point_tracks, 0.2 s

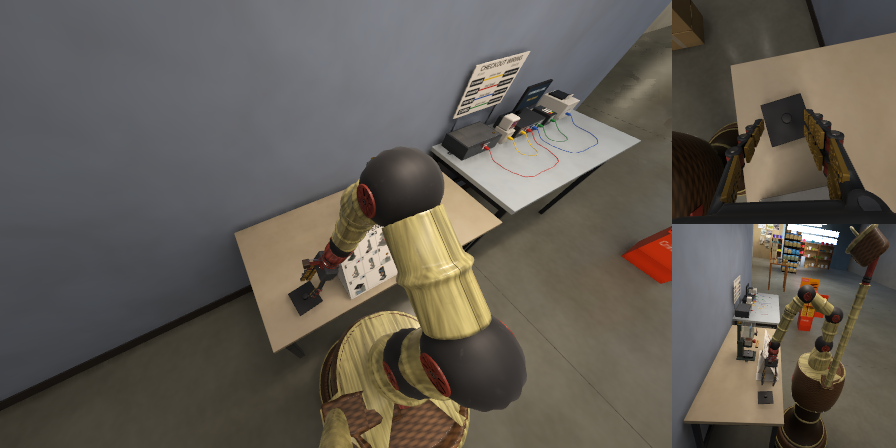R -103 241 870, -44 65 62, -33 -76 56, 64. Base. Camera 1721, 0 -58 -81
0: (321.1, 269.1, 0.795)
1: (311.5, 295.3, 0.846)
2: (305.8, 275.5, 0.893)
base: (0.000, 0.000, 0.000)

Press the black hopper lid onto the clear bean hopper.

0: (320.9, 269.5, 0.797)
1: (311.4, 295.4, 0.848)
2: (305.7, 275.7, 0.895)
